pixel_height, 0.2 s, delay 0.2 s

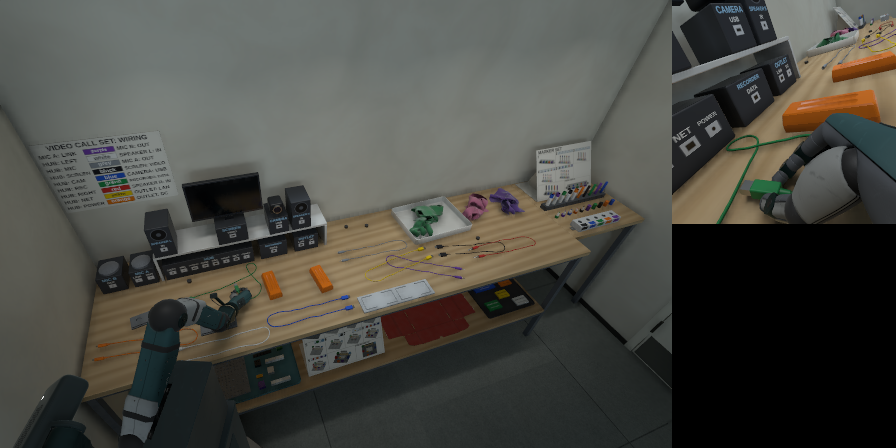R -381 1270 1003, -40 49 78, 89 0 46, 4, tips 16 32 124, 16 58 125, 7 44 68. Base. Camera 1282, 2 66 75, 100 -3 0

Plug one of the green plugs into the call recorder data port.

R237287029500500500496t500508498i501494498m500501496 B500500500
